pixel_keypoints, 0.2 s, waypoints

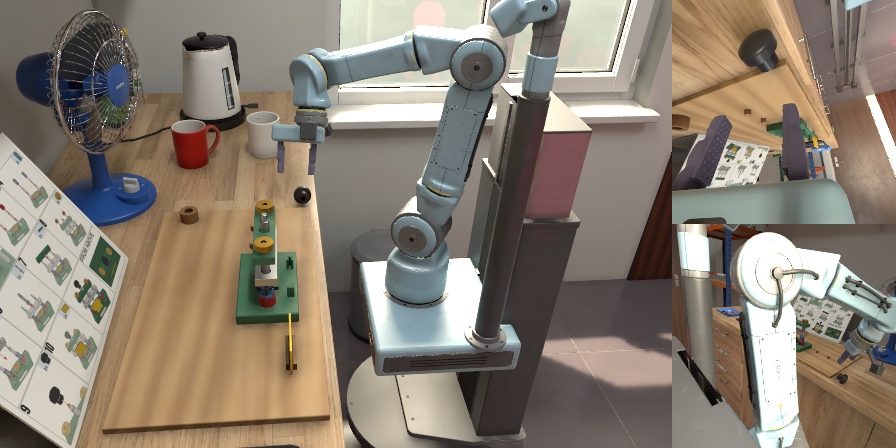R -57 -114 1229, -6 99 13, 99 7 -9, 52. Base. Camera 664, 1 -84 -54

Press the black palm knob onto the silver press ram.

R476343537461428521494426531 B500500500
